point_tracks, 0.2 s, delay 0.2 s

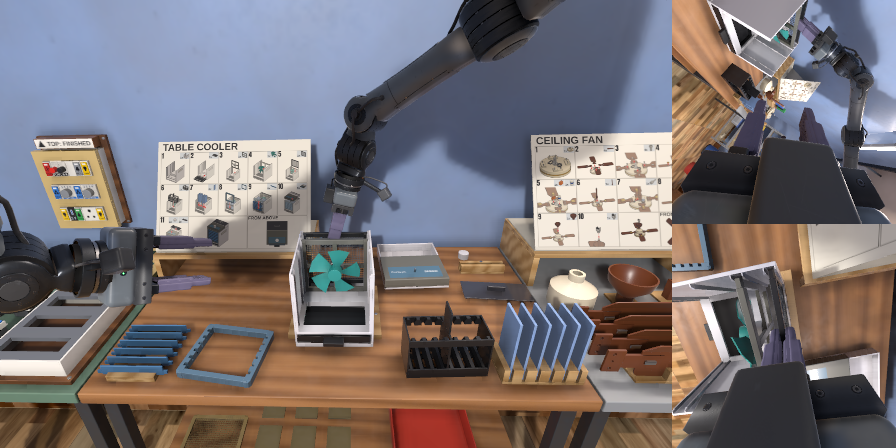R -3 21 909, -23 87 44, 4 -44 90, 6. L -199 54 548, 70 2 71, 4 -100 -1, 44. Base. Camera 608, -3 -90 -44
0: (345.9, 186.5, 0.857)
1: (333.6, 234.4, 0.897)
2: (334.1, 229.4, 0.921)
10: (104.8, 265.3, 0.463)
11: (199.3, 238.3, 0.548)
12: (197.8, 282.3, 0.549)
base: (0.000, 0.000, 0.000)

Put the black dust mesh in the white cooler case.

0: (346.0, 186.6, 0.856)
1: (333.7, 236.1, 0.889)
2: (334.4, 228.1, 0.927)
10: (104.6, 265.5, 0.463)
11: (199.2, 238.4, 0.548)
12: (197.7, 282.4, 0.549)
